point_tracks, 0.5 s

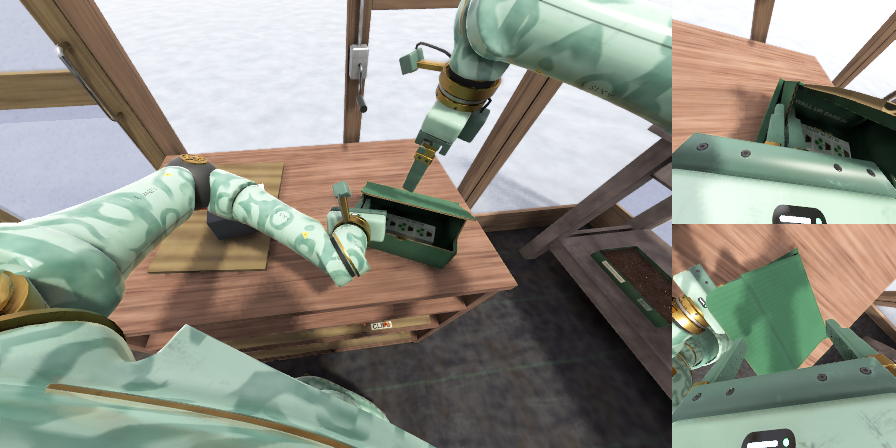R 158 -111 404, -4 48 88, 54 -73 42, 110. L 68 -46 526, 28 -47 84, 96 10 -26, 2. Base. Camera 501, 0 -61 -80
0: (457.7, 97.0, 0.298)
1: (408.3, 185.3, 0.376)
2: (435.7, 140.8, 0.431)
10: (353.2, 228.4, 0.426)
11: (368.7, 203.7, 0.523)
12: (359.2, 203.0, 0.529)
base: (0.000, 0.000, 0.000)

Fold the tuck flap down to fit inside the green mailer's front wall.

0: (393.7, 95.2, 0.338)
1: (372.2, 182.5, 0.397)
2: (387.9, 142.5, 0.470)
10: (352.8, 228.5, 0.426)
11: (368.1, 203.6, 0.523)
12: (359.6, 203.0, 0.529)
